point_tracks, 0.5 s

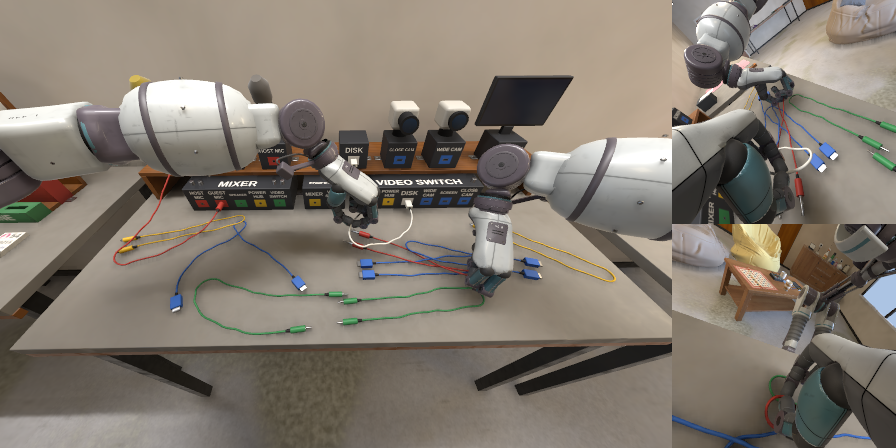R 314 131 517, 0 71 71, -31 67 -67, 0, tips 25 49 133, 28 66 135, 9 54 80. L 42 2 545, 0 70 71, -98 -13 14, 0, tips 26 -49 132, 28 -64 134, 9 -54 80. Base. Head 0 45. Camera 478, 0 -71 -71
0: (497.7, 246.7, 0.433)
1: (470.6, 275.9, 0.524)
2: (471.4, 283.2, 0.511)
3: (0.025, 0.049, 0.133)
4: (0.028, 0.066, 0.135)
5: (0.009, 0.054, 0.080)
10: (355.2, 182.8, 0.459)
11: (348.2, 223.1, 0.546)
12: (356.4, 224.3, 0.543)
13: (0.026, -0.049, 0.132)
14: (0.028, -0.064, 0.134)
15: (0.009, -0.054, 0.080)
base: (0.000, 0.000, 0.000)
head: (0.000, 0.785)

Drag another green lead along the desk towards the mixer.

0: (523.9, 206.1, 0.364)
1: (488.3, 248.1, 0.455)
2: (487.1, 255.0, 0.443)
3: (0.027, 0.069, 0.122)
4: (0.031, 0.047, 0.123)
5: (0.009, 0.056, 0.079)
10: (355.3, 140.2, 0.415)
11: (347.6, 191.6, 0.502)
12: (356.5, 192.6, 0.499)
13: (0.028, -0.067, 0.121)
14: (0.032, -0.046, 0.122)
15: (0.009, -0.056, 0.079)
